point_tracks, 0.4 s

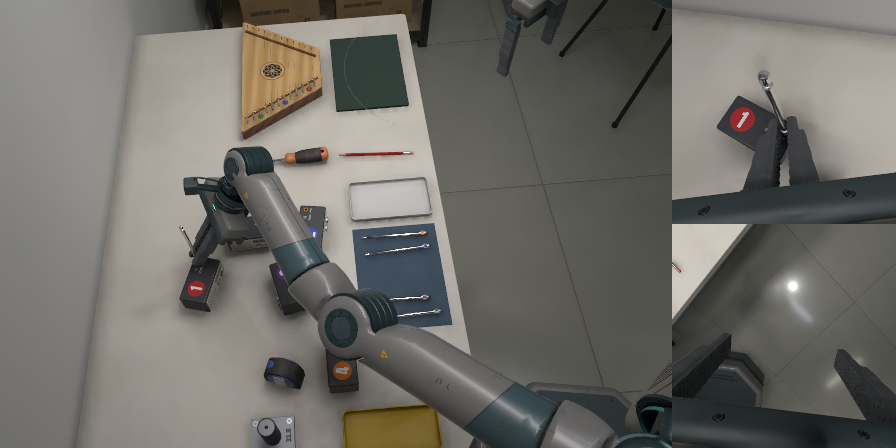R 400 -361 1253, 4 51 86, 77 -57 30, 128. L -279 64 1198, -49 63 60, -42 -77 48, 9. Camera 1126, -4 -51 -86
0: (539.0, 5.1, 1.150)
1: (500.6, 69.1, 1.231)
2: (547.9, 35.2, 1.275)
10: (218.8, 216.7, 1.126)
11: (194.8, 249.1, 1.205)
12: (199.2, 260.6, 1.191)

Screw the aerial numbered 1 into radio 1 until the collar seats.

0: (538.9, 5.2, 1.150)
1: (500.5, 69.2, 1.231)
2: (547.7, 35.2, 1.275)
10: (221.0, 229.5, 1.117)
11: (197.6, 252.2, 1.207)
12: (197.2, 261.1, 1.197)
